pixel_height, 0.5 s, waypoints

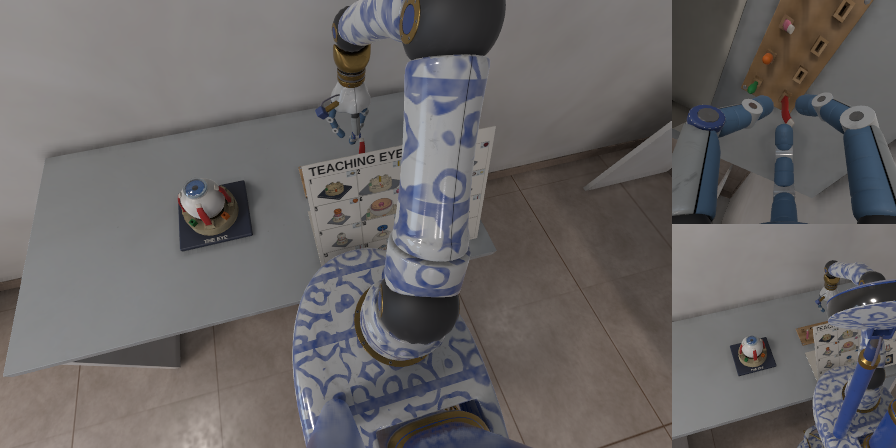R 36 608 553, 2 99 -10, -25 11 96, 24, tips 0 -20 146, 18 10 147, -17 10 147. Base. Head -15 64. Camera 762, 0 90 44, 100 0 0

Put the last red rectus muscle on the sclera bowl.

R363136110500500499501t500500500i500500500m499500500 B500500500 E500500
